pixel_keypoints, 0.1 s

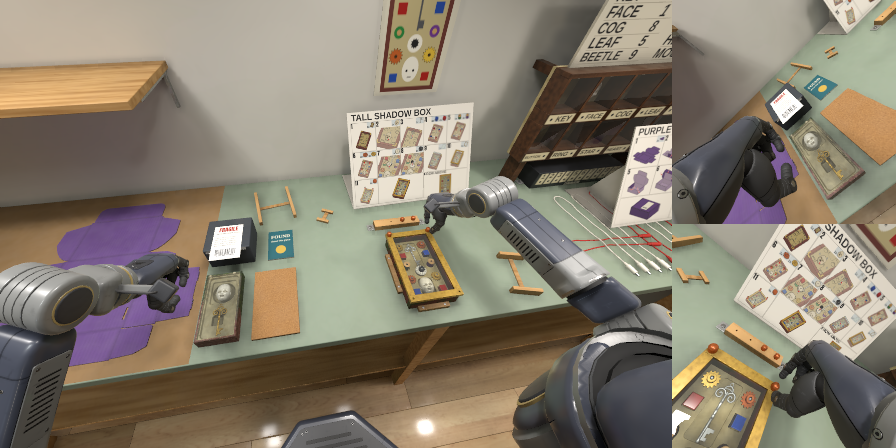R 267 2 738, -2 66 75, -15 -74 65, 11, tips 15 28 125, 16 65 126, 6 44 73, -10 40 64, -22 40 58. L -309 138 518, 0 68 73, 2 73 -68, 9, tips 18 -30 107, 18 -64 108, 7 -44 74, -10 -40 66, -22 -39 59. Base. Camera 618, 0 -68 -74

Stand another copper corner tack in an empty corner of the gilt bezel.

R604440491593496487587481495t500500500i500500500m500500501r500500501l500500501 L313550500341614496348591504t500500500m500500500r500500500l500500500
